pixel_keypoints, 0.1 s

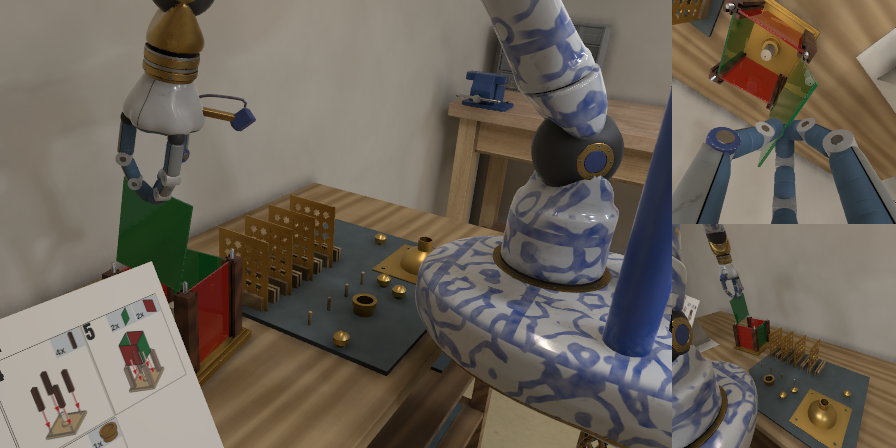R -224 -41 740, -26 85 47, -39 35 -85, 0, tips 0 -9 146, 5 4 146, -5 4 146. Base. Camera 542, 6 -92 -39

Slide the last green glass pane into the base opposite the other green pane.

R331317502331445517307462487t500523485i474484477m527483476 B500500500
